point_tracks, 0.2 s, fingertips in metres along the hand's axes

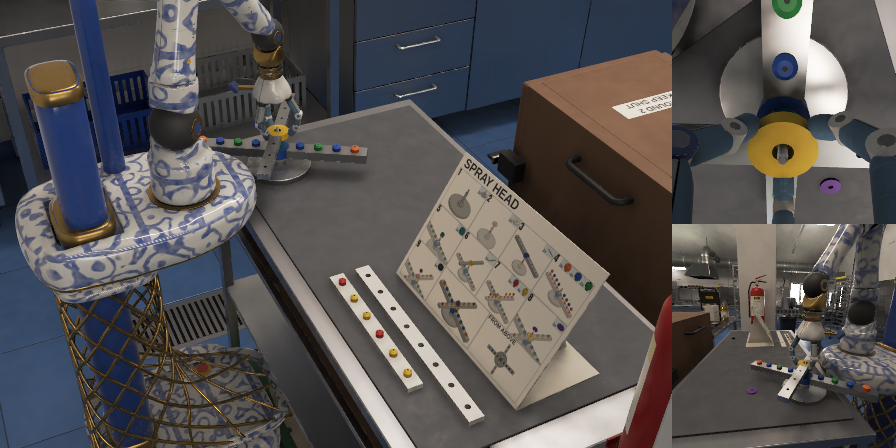R -148 -229 2078, 3 80 60, 57 -51 64, 47, tips 0 -29 146, 24 14 145, -33 19 146. Base. Camera 1206, 0 -79 -61
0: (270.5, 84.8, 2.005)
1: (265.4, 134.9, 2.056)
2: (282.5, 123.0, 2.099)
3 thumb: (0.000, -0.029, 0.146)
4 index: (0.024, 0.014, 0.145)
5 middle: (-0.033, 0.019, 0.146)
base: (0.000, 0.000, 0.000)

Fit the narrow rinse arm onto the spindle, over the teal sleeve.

0: (270.6, 88.7, 2.011)
1: (267.5, 137.2, 2.067)
2: (280.8, 127.8, 2.101)
3 thumb: (-0.001, -0.015, 0.141)
4 index: (0.014, 0.009, 0.141)
5 middle: (-0.015, 0.005, 0.139)
